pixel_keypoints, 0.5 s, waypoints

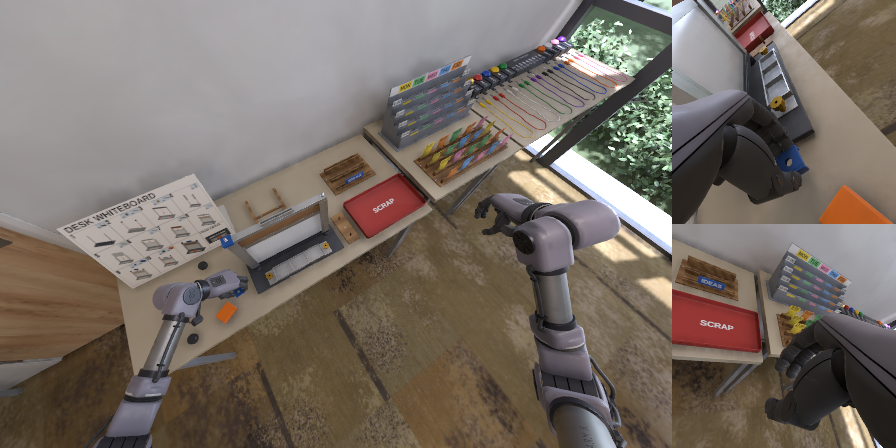R 399 -3 605, 0 45 89, 0 -89 45, 33, tips 15 23 124, 23 70 125, 5 71 125, -11 40 66, -27 37 59. L -352 241 807, 0 45 89, -81 53 -27, 24, tips 14 -26 124, 22 -65 125, 5 -65 125, -12 -42 56, -28 -39 51. Base. Head 0 63. Camera 885, 0 -45 -89

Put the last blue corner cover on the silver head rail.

R677460500649512497642482503t500499500i500500500m500500500r500500500l500501500 L344537336365564357371551360t503471490i499514495m500513494r500500501l500500501
